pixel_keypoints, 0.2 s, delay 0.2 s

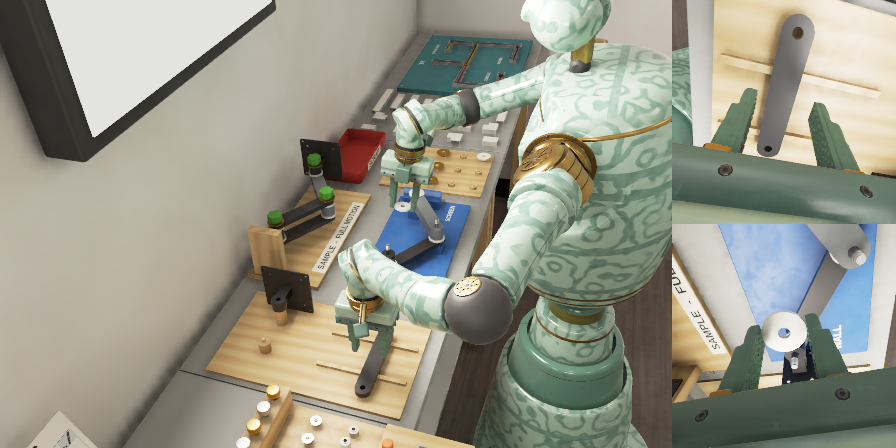R 156 -47 1513, -4 84 55, 94 22 -27, 38. L 66 239 1261, 9 80 59, -93 -14 33, 48. Base. Camera 1018, -8 -80 -59

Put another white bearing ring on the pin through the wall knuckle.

R558434460542500460562508461 L529615500516677500549687500 B500500500
